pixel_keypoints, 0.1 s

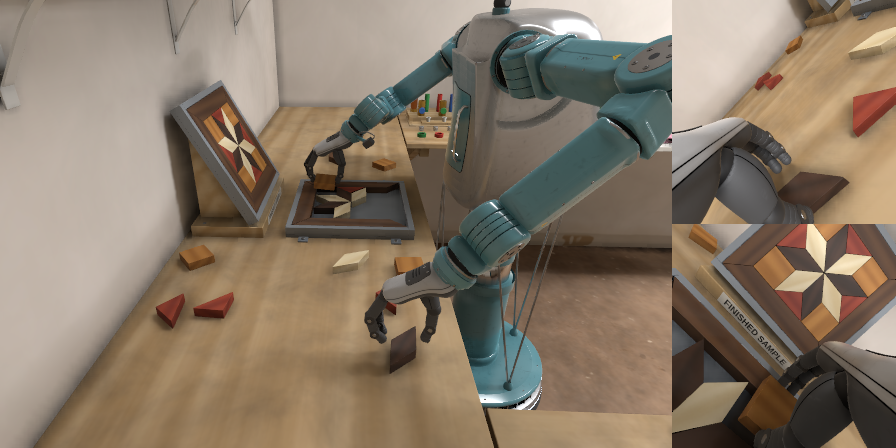R -30 -129 1220, -8 83 55, -99 -10 2, 52, tips 15 13 124, 21 80 125, 4 81 125. L 107 171 691, 1 89 47, 99 6 -13, 52, tips 15 -13 125, 22 -80 126, 4 -80 126. Base. Camera 519, 0 -88 -47

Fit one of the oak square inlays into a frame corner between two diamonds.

R491373496499435496479432496t501516498i500490499m500494499 L572565500591663500543656501t501501500i500500500m500500500 B500500500
